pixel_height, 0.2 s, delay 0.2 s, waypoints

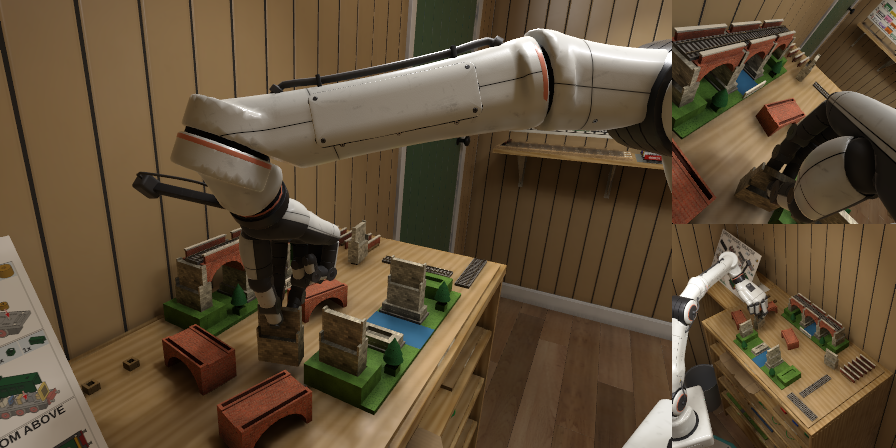R -73 308 538, 1 100 4, 32 -4 95, 5, tips 21 52 176, 34 77 178, 8 80 178, -14 57 88, -30 57 79. Base. Camera 417, 1 32 95, 100 -2 0

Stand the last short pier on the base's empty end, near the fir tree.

R294250189500499499495t501511497i499494498m500495498r500501495l500501496 B500500500
